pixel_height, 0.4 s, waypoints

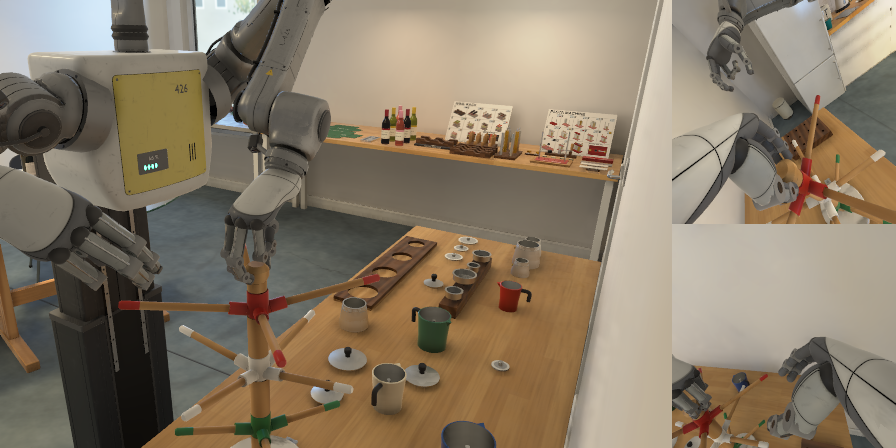R -221 234 514, 35 77 53, 83 1 -56, 58, tips 13 14 134, 26 88 136, 7 88 135, -11 43 71. L -115 333 720, 0 100 1, 49 -1 87, 31, tips 14 -24 134, 25 -71 134, 7 -73 135, -11 -44 67. Base. Camera 727, 1 34 94, 100 -2 0

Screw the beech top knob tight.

R123261492500500500501t500500500i500500500m500500500r500500499 L253266395499573501484t501485497i500502499m500504499r500499495 B500500500
